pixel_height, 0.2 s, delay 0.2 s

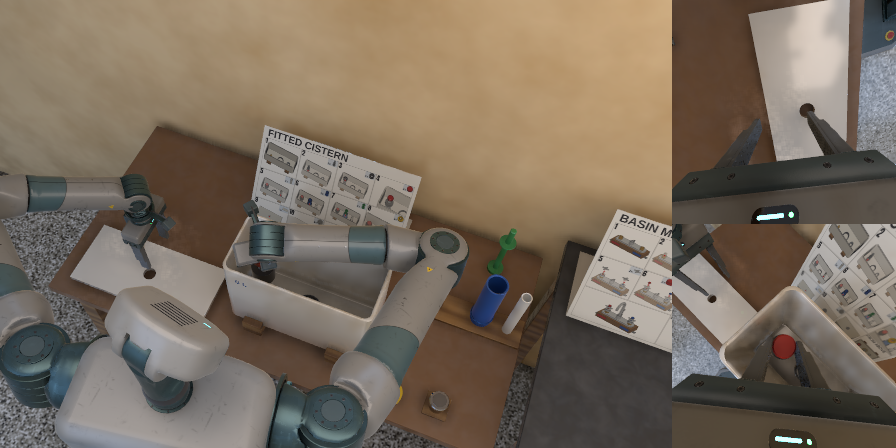R -115 1406 763, -11 92 37, 96 0 28, 41. L -406 1574 871, 0 100 0, -36 0 -93, 85. Base. Camera 1643, 3 85 52, 100 -4 0

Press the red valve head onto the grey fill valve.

R261255237500500500515 L154248068500500500500 B500500500
